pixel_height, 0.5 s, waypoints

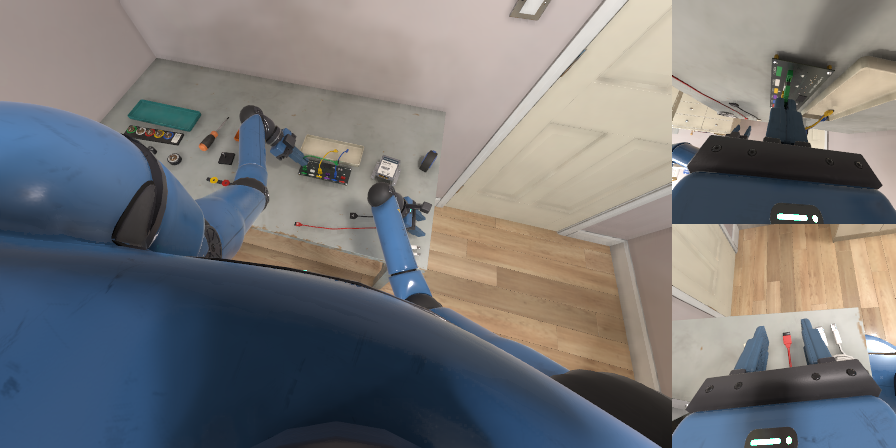R 281 740 311, 70 71 -11, -15 -1 -99, 47. L -121 731 570, 65 74 -17, 26 0 97, 4. Camera 797, 0 92 40, 100 0 0

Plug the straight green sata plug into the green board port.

R419225057500500500500 L303160066500500500496
